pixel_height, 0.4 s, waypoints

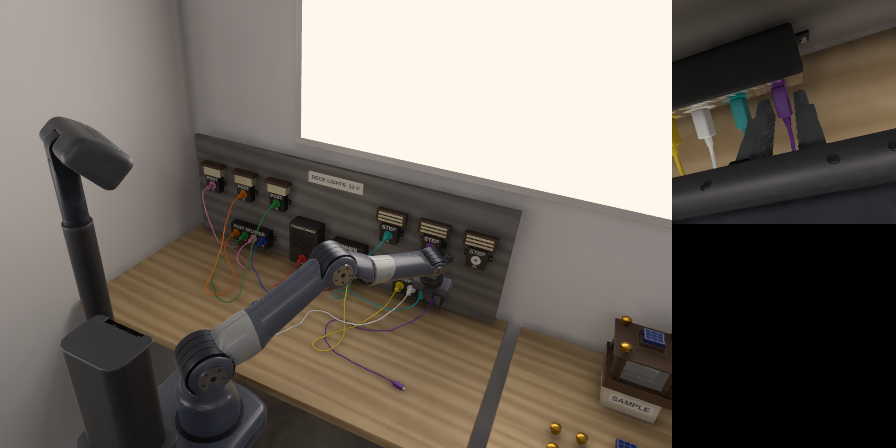R 347 969 1270, 22 88 42, 89 0 -46, 21. Base. Camera 1037, 2 49 87, 100 -4 0

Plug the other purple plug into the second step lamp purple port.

R415292139500536500511
